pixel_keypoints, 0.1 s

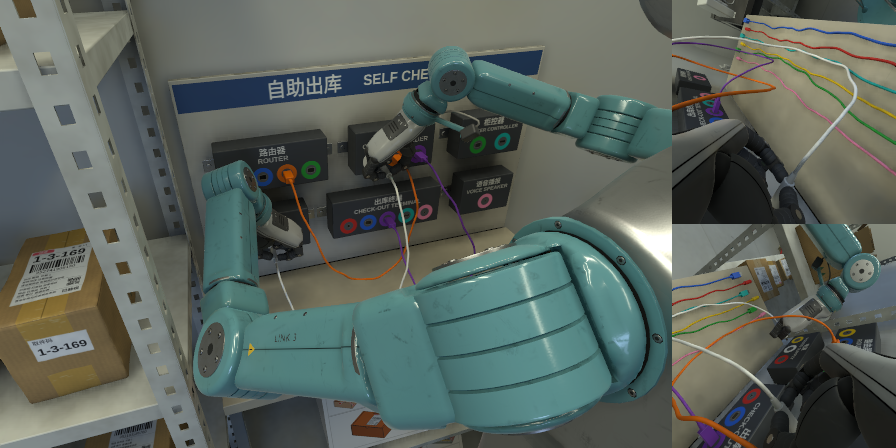R 97 -92 807, 5 50 86, -94 32 -13, 1, tips 17 35 107, 19 57 108, 6 45 63. L -122 68 832, -30 56 77, -94 -4 -34, 1, tips 18 -35 106, 19 -57 108, 6 -45 63. Base. Camera 625, -2 -84 -54

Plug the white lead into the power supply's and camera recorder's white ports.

R545361514546422512539426513t500504498i501496497m500500500 L449495518433544518441545515t500496498i501504498m500500500
